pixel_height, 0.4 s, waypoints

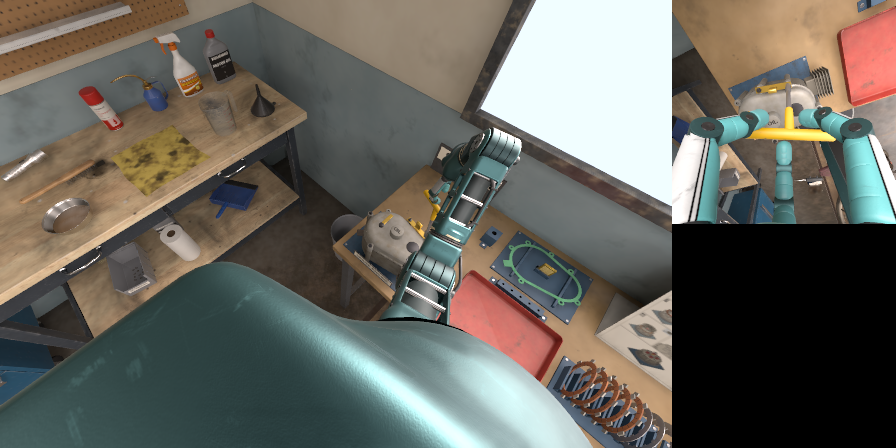R 292 583 437, 0 100 1, -13 1 -99, 37, tips 0 -27 152, 23 13 152, -23 13 152. Base. Camera 900, 0 86 52, 100 0 0

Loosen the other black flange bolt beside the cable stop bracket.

R447198319499504500504t500499500i502501500m499501500 B500500500
